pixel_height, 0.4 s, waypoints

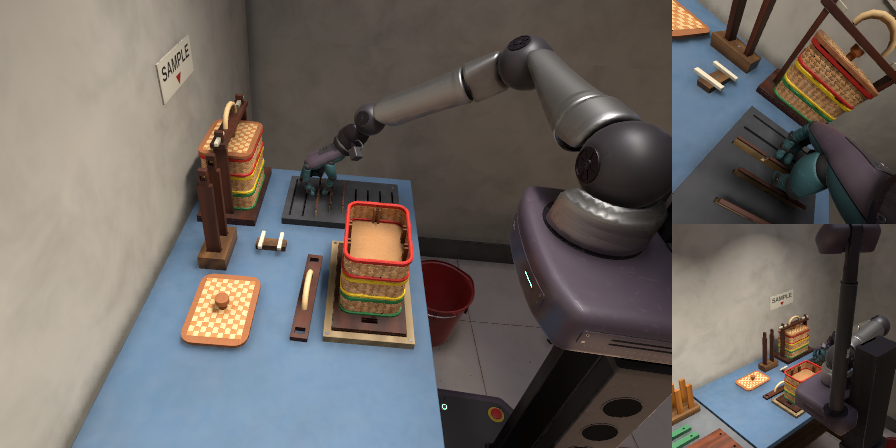R -3 675 956, 0 100 0, -100 0 6, 17, tips 16 31 125, 23 63 125, 6 62 125, -10 40 66, -21 39 59. Base. Camera 717, 4 63 77, 100 -6 0

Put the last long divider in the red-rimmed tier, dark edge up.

R317190042500500500493t499505500i498498500m499496499r500500500l500500500
